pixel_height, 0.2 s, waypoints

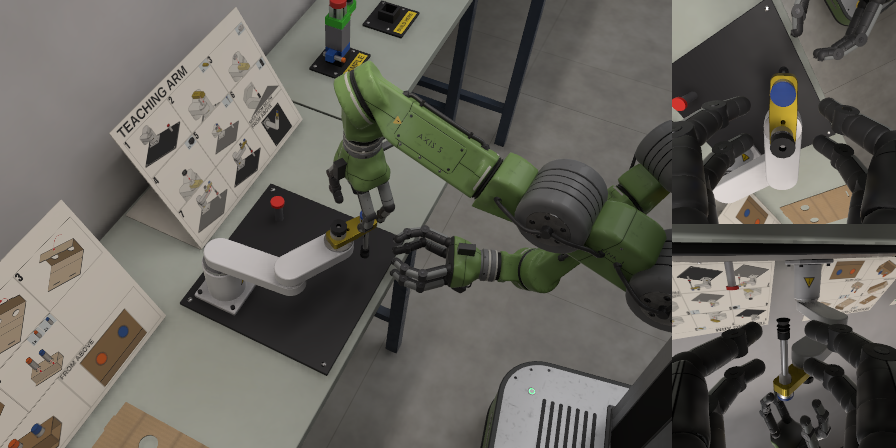R 121 1073 741, -99 0 12, -12 0 -99, 34, tips 18 -25 147, 18 25 146, -18 25 146, -18 -26 146. L 43 920 739, 0 100 0, 53 0 -85, 55, tips 19 36 146, 18 -36 146, -18 -36 147, -18 35 147. Base. Camera 1155, 0 80 61, 100 0 0

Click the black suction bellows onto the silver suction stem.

R399256083500500500501t500499500i500500500m500500500r500500500 L360205235500500500501t500500500m500500500r500500500
